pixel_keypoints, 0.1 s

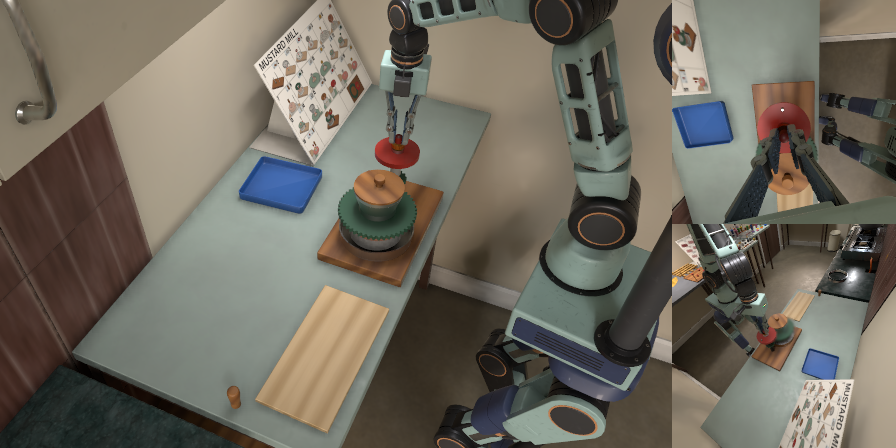R 137 -196 1360, -1 69 72, 98 15 -14, 15. Base. Camera 1070, 0 -70 -72

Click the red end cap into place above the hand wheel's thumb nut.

R566293499557362498567363500 B500500500
